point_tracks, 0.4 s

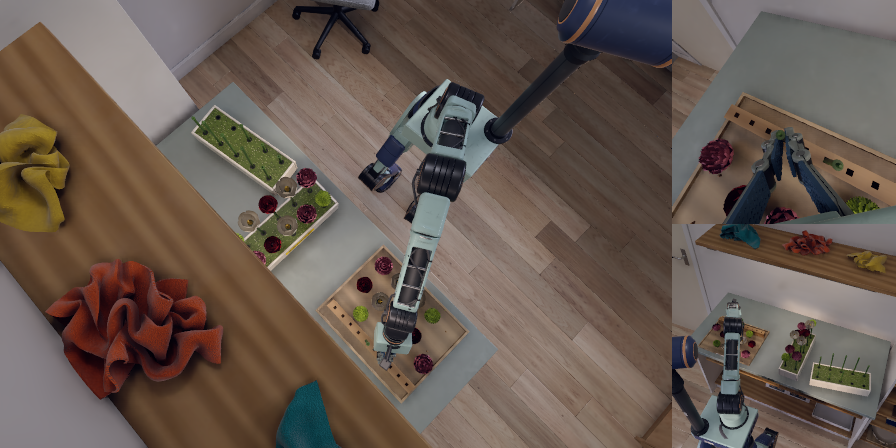R 146 409 1111, -5 65 76, -99 -11 2, 7. Base. Camera 1260, 0 -18 -98
0: (389.6, 341.9, 1.019)
1: (387.4, 358.2, 1.110)
2: (378.6, 357.2, 1.111)
base: (0.000, 0.000, 0.000)

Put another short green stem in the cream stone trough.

0: (391.5, 341.8, 0.955)
1: (387.7, 359.0, 1.046)
2: (380.7, 358.1, 1.046)
